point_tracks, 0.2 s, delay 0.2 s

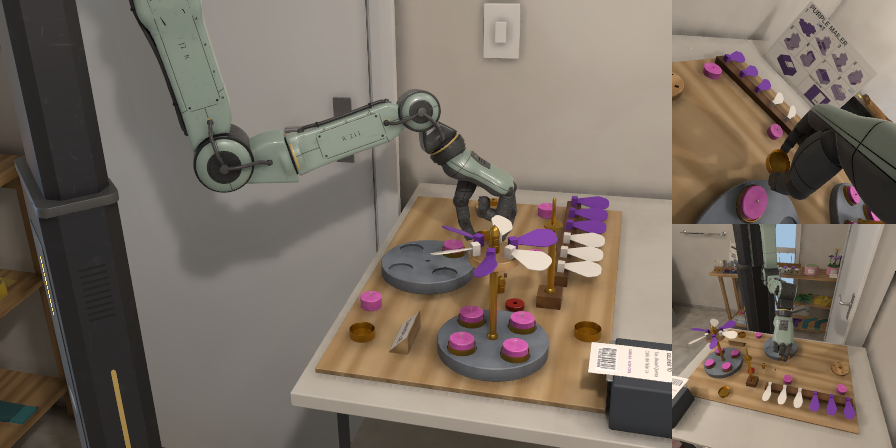R 273 14 1575, 4 93 37, 98 3 -18, 22, tips 19 26 148, 20 82 150, 9 52 78, -14 50 70. Base. Camera 1622, -6 -90 -42
0: (487.6, 167.8, 1.531)
1: (474.1, 230.4, 1.579)
2: (497.6, 231.2, 1.571)
3: (0.019, 0.026, 0.148)
4: (0.020, 0.082, 0.150)
5: (0.009, 0.052, 0.078)
6: (-0.014, 0.050, 0.070)
base: (0.000, 0.000, 0.000)

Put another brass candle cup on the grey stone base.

0: (457.0, 180.1, 1.492)
1: (446.4, 244.3, 1.537)
2: (461.0, 246.7, 1.526)
3: (0.020, 0.037, 0.147)
4: (0.021, 0.072, 0.148)
5: (0.009, 0.055, 0.076)
6: (-0.014, 0.052, 0.067)
